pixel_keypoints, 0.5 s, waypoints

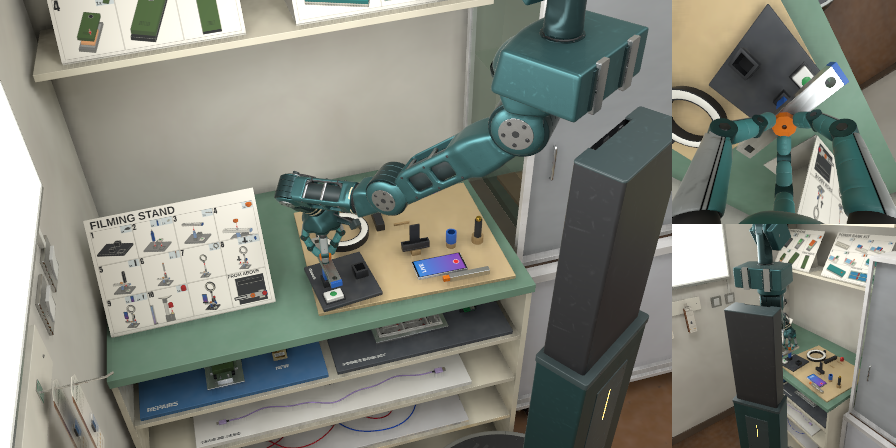R -29 73 1871, 7 77 63, -81 41 -41, 23, tips 0 -20 152, 18 10 152, -16 9 152. Base. Camera 1375, -7 -77 -64

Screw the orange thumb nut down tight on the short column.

R484484498492537497483543500t501517491i481488489m519493490 B500500500
